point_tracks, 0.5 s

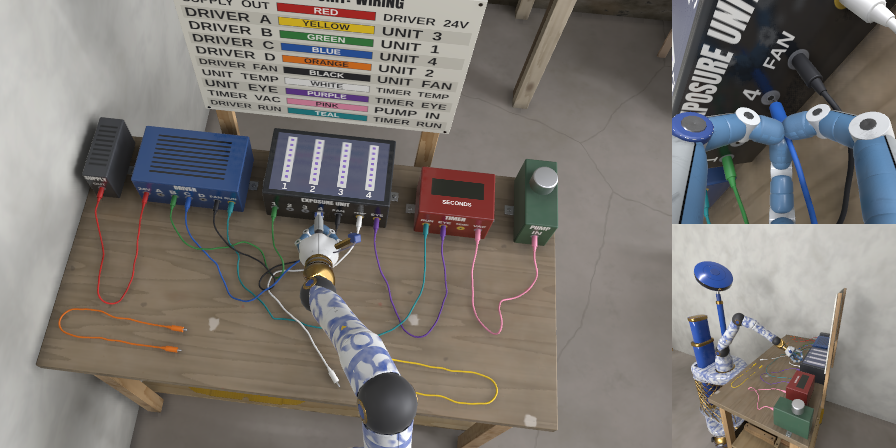R -39 4 1564, -1 -55 84, -1 84 55, 1, tips 0 -8 131, 8 3 134, -9 2 133. Base. Camera 1478, 0 -42 -91
0: (317.8, 255.4, 1.464)
1: (318.1, 220.8, 1.558)
2: (318.2, 228.6, 1.570)
3: (0.000, -0.008, 0.131)
4: (0.008, 0.003, 0.134)
5: (-0.009, 0.002, 0.133)
base: (0.000, 0.000, 0.000)

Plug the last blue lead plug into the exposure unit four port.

0: (317.3, 260.7, 1.460)
1: (317.8, 226.0, 1.555)
2: (317.9, 233.2, 1.566)
3: (0.000, -0.006, 0.129)
4: (-0.004, -0.002, 0.126)
5: (0.002, -0.002, 0.127)
